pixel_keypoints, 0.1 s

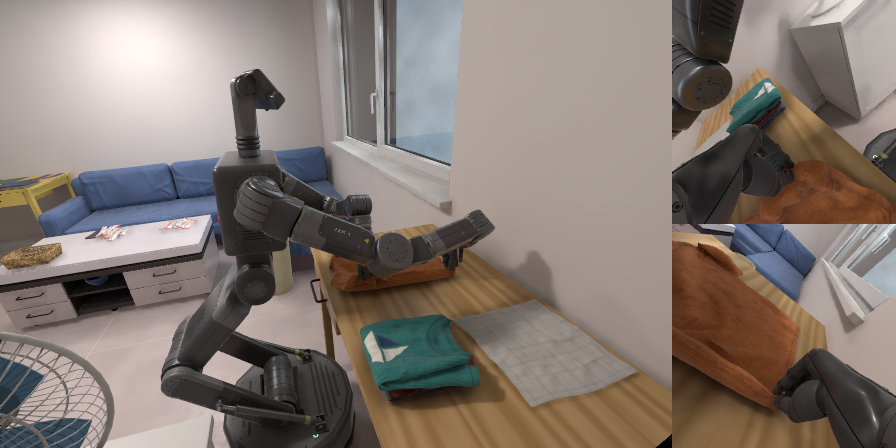R 383 141 1036, 7 91 42, -14 -40 90, 0, tips 13 37 125, 22 48 125, 2 47 125, -12 47 121, -27 49 109. L 83 161 952, 7 92 39, -11 -38 92, 0, tips 14 -39 125, 21 -51 126, 5 -50 125, -13 -47 121, -27 -49 109. Base. Camera 1362, -7 -92 -39

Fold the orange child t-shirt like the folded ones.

R613511506611559505608556505t505533484i497483491m503492495r500500500l500500500 L522517514523565513524570513t505467484i497521490m500509495r500499500l500499500 B500500500
